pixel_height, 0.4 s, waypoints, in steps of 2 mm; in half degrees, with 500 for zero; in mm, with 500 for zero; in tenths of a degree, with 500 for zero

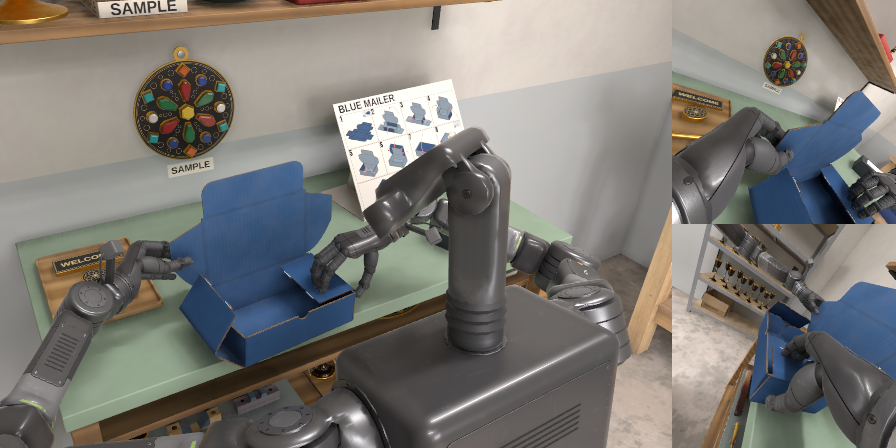R 35 699 948, -32 92 -23, -85 -39 -35, 70, tips 15 5 124, 21 88 125, 4 92 125, -12 94 122, -27 86 110. L -252 616 911, 80 30 53, 51 13 -85, 0, tips 15 -40 123, 21 -54 124, 5 -51 125, -13 -49 121, -28 -50 109. Base. Camera 1569, 2 51 86, 100 -4 0

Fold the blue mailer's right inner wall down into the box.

R337286433506479513488t500506500i500495500m500493500r500492500l499500499 L183258477500500500500t499480491i499510496m500506497r501501499l500500500 B500500500
